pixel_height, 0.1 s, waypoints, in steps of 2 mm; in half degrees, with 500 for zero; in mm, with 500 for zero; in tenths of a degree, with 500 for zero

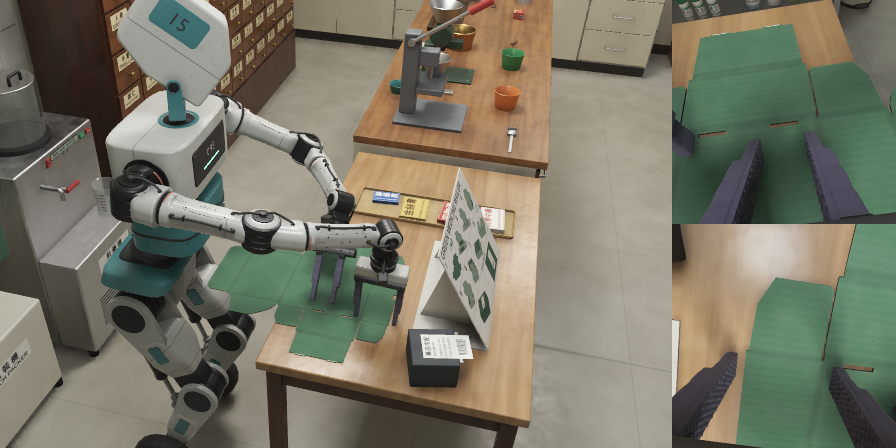R 129 1218 1326, -5 100 1, -97 -5 25, 90. L -8 1213 1388, -17 73 -66, -97 0 25, 41. Base. Camera 2033, 1 58 82, 100 -2 0

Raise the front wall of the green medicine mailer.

R372314407500500500501 L322299405501499500501 B500500499
